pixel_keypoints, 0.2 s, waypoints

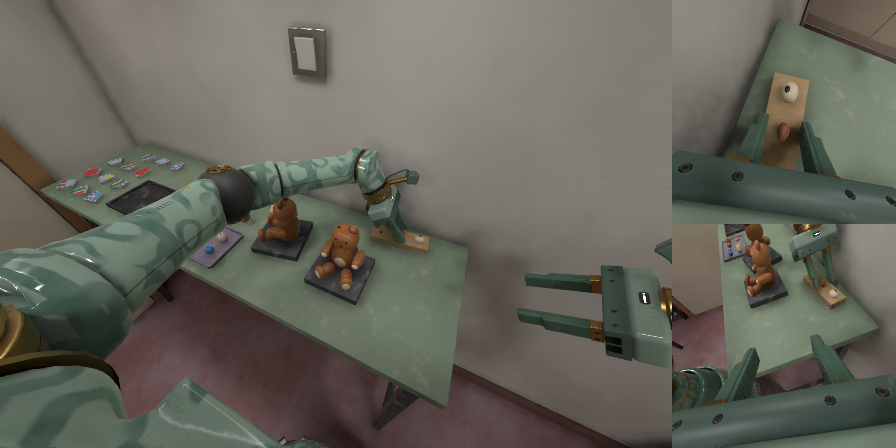R 299 112 368, -66 6 75, 59 -57 57, 63. L 171 21 630, 54 71 45, -33 67 -67, 37. Base. Head 26 45. Camera 497, 0 -71 -71

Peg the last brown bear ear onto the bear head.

R824634500 L543458500563514520565506481 B500500500 E500500
